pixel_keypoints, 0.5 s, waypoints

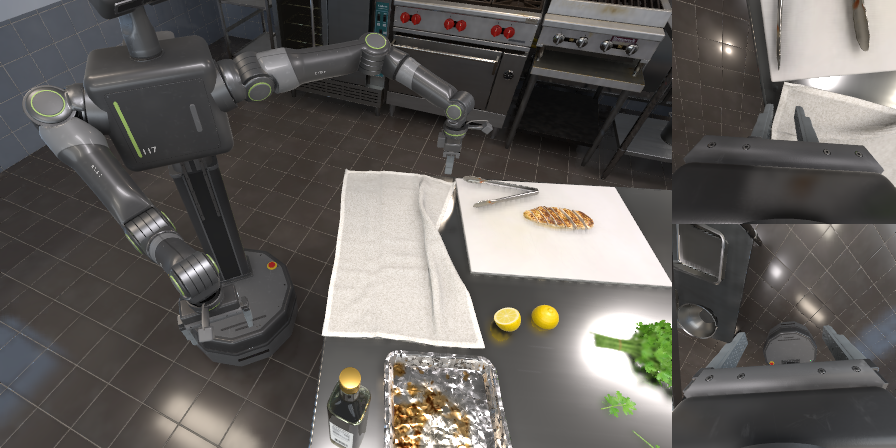R -250 232 830, 1 68 73, -94 26 -23, 110. L 359 -183 1200, 8 69 72, -28 71 -65, 30. Camera 834, -1 -68 -73

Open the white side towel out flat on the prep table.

R372612500 L615389532607442531611428529
